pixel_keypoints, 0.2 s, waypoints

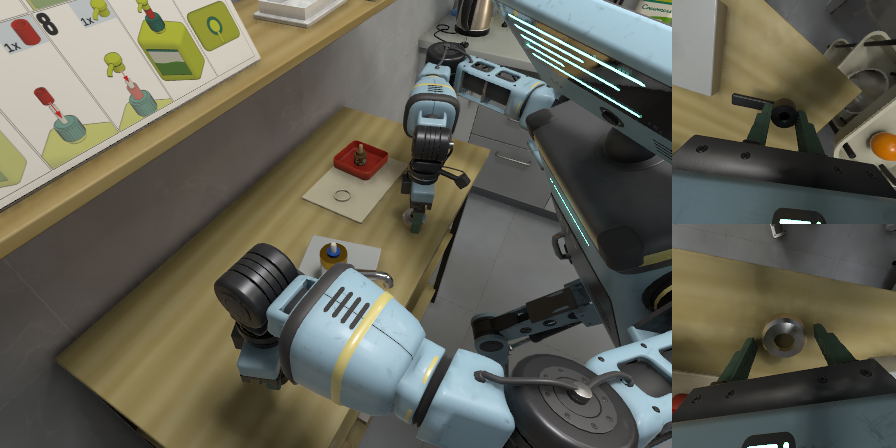R 193 -21 964, 0 70 71, -14 71 -69, 79. L -87 213 587, 0 70 71, -14 70 -70, 33. Base. Camera 698, 0 -70 -71

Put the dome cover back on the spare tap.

R586432507578469506578512506 L431651500439723520442704481 B500500500
